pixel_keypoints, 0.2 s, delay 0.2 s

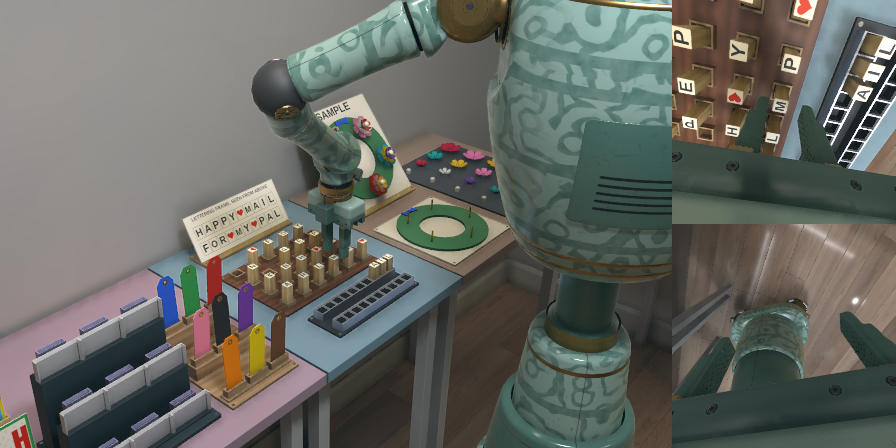R 626 -8 1749, -1 87 49, 99 6 -8, 110. L 0 50 1671, -1 87 49, 75 33 -57, 32. Base. Camera 924, 1 -87 -49

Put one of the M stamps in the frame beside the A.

R804416500 L497475509506560509487547509
